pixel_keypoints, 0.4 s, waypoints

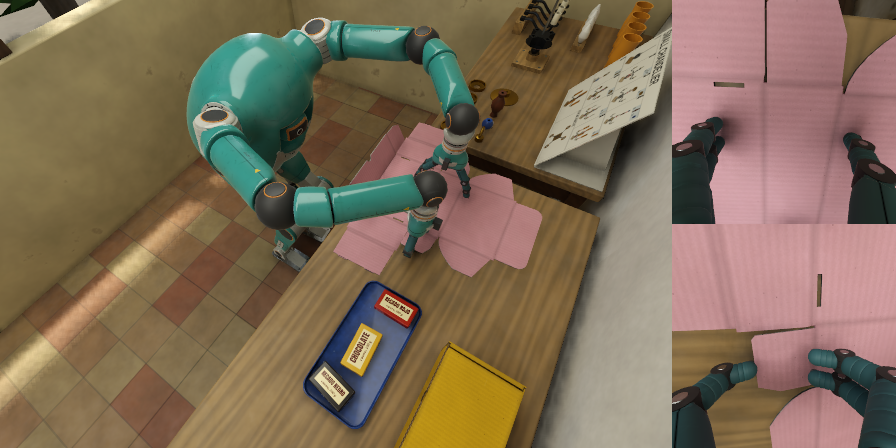R 211 40 869, 11 47 88, 51 -78 36, 49, tips 0 -35 132, 12 31 131, -12 31 131. L 307 -117 965, 6 53 85, 85 42 -32, 126, tips 0 75 145, 12 -74 146, -12 -74 146. Base. Camera 785, -6 -53 -84

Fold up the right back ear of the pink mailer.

R593462499579518487588497490t500508497i500500500m500500500 L612399512625456512582429510t500492503i500506502m500508503 B500500500
